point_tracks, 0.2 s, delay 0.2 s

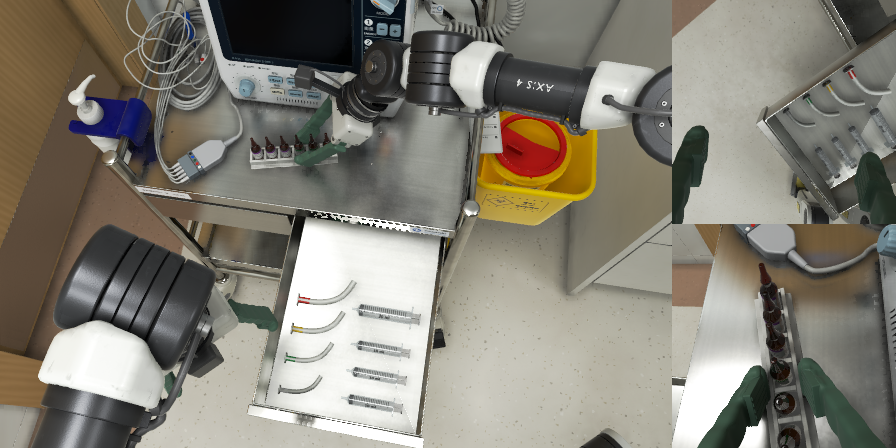R -50 -128 966, -53 31 79, -3 -93 36, 26. L -143 156 708, 7 35 93, 82 -55 15, 124. Camera 1630, -7 -36 -93
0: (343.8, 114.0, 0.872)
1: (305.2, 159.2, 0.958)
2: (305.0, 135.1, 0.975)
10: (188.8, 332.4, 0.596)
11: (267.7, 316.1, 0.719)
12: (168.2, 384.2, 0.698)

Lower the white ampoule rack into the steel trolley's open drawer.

0: (352.1, 114.0, 0.828)
1: (310.1, 157.7, 0.917)
2: (311.1, 135.6, 0.931)
10: (188.7, 332.6, 0.596)
11: (267.6, 316.3, 0.719)
12: (168.1, 384.3, 0.698)
